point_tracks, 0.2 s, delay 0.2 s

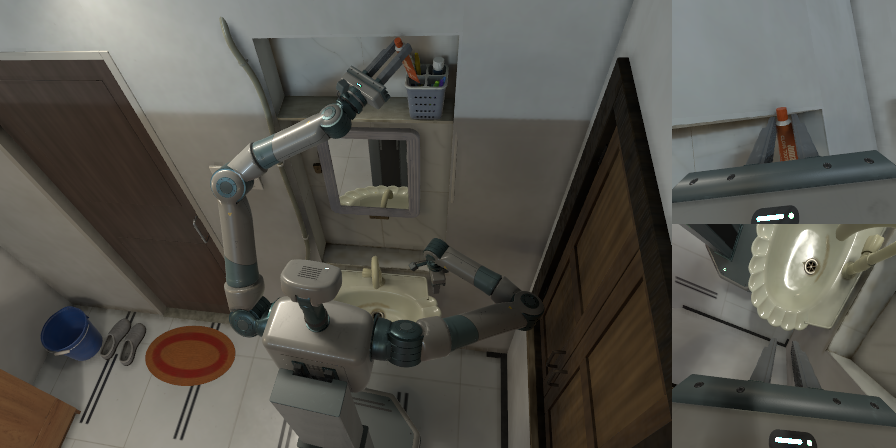R 382 241 1953, 14 58 81, -7 -81 59, 27. L 169 -456 1307, 67 -74 0, 64 57 -51, 28. Base. Camera 2827, -14 -58 -80
0: (434.7, 270.0, 1.857)
1: (435.3, 291.1, 1.940)
2: (433.1, 280.3, 1.967)
10: (369.6, 80.5, 1.307)
11: (407.3, 49.5, 1.295)
12: (394.1, 42.2, 1.319)
base: (0.000, 0.000, 0.000)

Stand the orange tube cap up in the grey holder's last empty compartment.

0: (434.5, 270.1, 1.856)
1: (435.1, 291.1, 1.939)
2: (432.9, 280.4, 1.967)
10: (375.5, 78.1, 1.318)
11: (413.4, 50.2, 1.317)
12: (401.5, 43.7, 1.339)
